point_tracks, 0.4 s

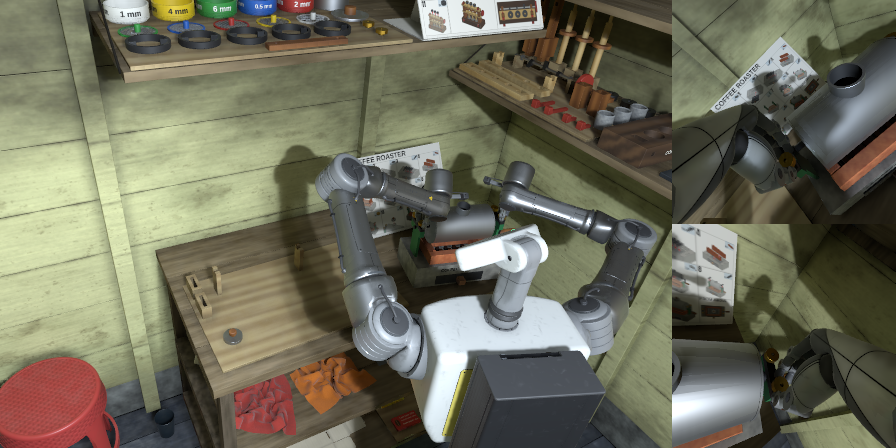R 551 -31 1795, -8 81 58, 42 -50 76, 19, tips 15 31 134, 26 66 135, 6 66 135, -11 45 62. L 278 -7 1730, -7 82 57, 11 58 -81, 18, tips 16 -32 134, 25 -66 135, 6 -67 135, -11 -45 63. Base. Camera 1202, 7 -81 -58
0: (511.4, 182.4, 1.726)
1: (500.6, 216.3, 1.780)
2: (502.8, 210.7, 1.809)
3: (0.015, 0.031, 0.134)
4: (0.026, 0.066, 0.135)
5: (0.006, 0.066, 0.135)
6: (-0.011, 0.045, 0.062)
10: (428.6, 188.6, 1.661)
11: (423.6, 224.2, 1.715)
12: (420.7, 217.4, 1.745)
13: (0.016, -0.032, 0.134)
14: (0.025, -0.066, 0.135)
15: (0.006, -0.067, 0.135)
16: (-0.011, -0.045, 0.063)
base: (0.000, 0.000, 0.000)

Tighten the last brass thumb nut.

0: (510.7, 182.2, 1.724)
1: (499.7, 214.6, 1.787)
2: (503.5, 212.1, 1.801)
3: (0.016, 0.046, 0.130)
4: (0.024, 0.057, 0.133)
5: (0.006, 0.060, 0.132)
6: (-0.011, 0.047, 0.060)
10: (427.7, 188.4, 1.660)
11: (421.2, 222.4, 1.720)
12: (422.2, 218.4, 1.739)
13: (0.016, -0.046, 0.130)
14: (0.025, -0.061, 0.133)
15: (0.006, -0.059, 0.132)
16: (-0.011, -0.046, 0.061)
base: (0.000, 0.000, -0.001)
